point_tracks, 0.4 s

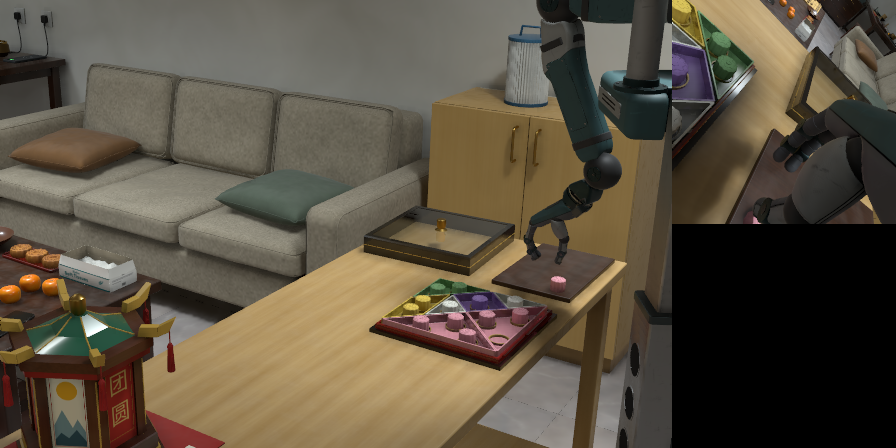R 461 70 2029, 5 94 34, -77 -18 62, 39, tips 15 20 124, 21 73 125, 4 74 125. Base. Camera 834, 1 -94 -33
0: (546.8, 203.2, 1.989)
1: (557.8, 257.8, 2.011)
2: (533.5, 252.5, 2.047)
3: (0.015, 0.020, 0.124)
4: (0.021, 0.073, 0.125)
5: (0.004, 0.074, 0.125)
base: (0.000, 0.000, 0.000)

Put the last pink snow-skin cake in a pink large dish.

0: (563.4, 213.2, 2.011)
1: (571.4, 267.6, 2.034)
2: (549.0, 260.2, 2.075)
3: (0.015, 0.019, 0.124)
